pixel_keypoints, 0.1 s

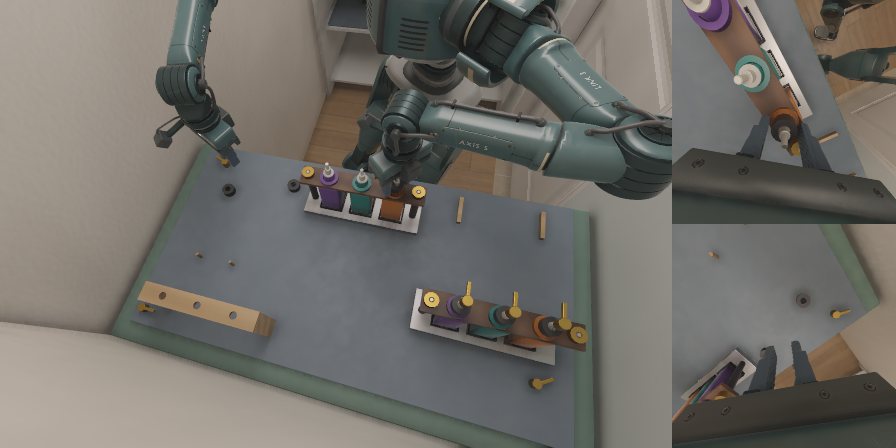R -240 -151 747, 10 39 92, -74 -59 33, 22. L 127 -85 700, 10 39 91, 84 -52 14, 40. Base. Camera 783, -9 -39 -91

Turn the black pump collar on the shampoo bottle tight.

R369345500 L563389500568430499550448501 B500500500
